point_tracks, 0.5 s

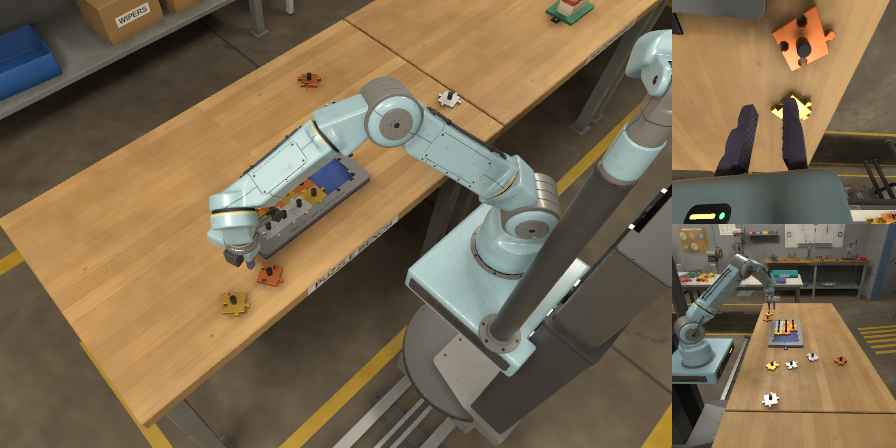R -186 82 1109, 0 54 84, 87 41 -27, 26. Base. Camera 1060, 1 -55 -84
0: (238.9, 231.7, 1.009)
1: (238.7, 257.0, 1.116)
2: (256.7, 266.4, 1.103)
base: (0.000, 0.000, 0.000)

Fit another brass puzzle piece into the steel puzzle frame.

0: (223.3, 263.6, 0.986)
1: (224.3, 286.5, 1.093)
2: (242.4, 296.6, 1.080)
